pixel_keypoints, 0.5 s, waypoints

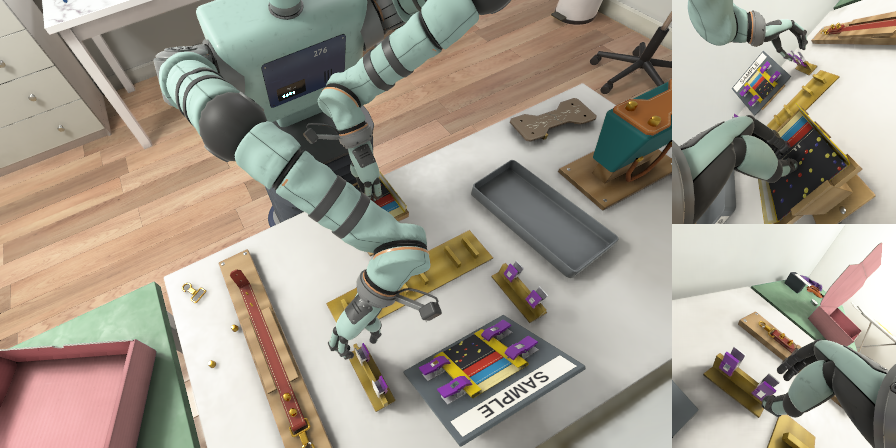R 42 204 646, 18 66 73, -89 42 -16, 33, tips 13 16 105, 17 63 105, 3 62 106. L 63 -64 807, 9 54 84, -48 -71 51, 1, tips 12 -34 104, 18 -47 106, 4 -48 105. Base. Camera 735, -10 -55 -83

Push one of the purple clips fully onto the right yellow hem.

R515638516535680511517695516t500508500i500491500m500489500 L528398497521440514539475479t501533499i500474498m500478499 B500500500
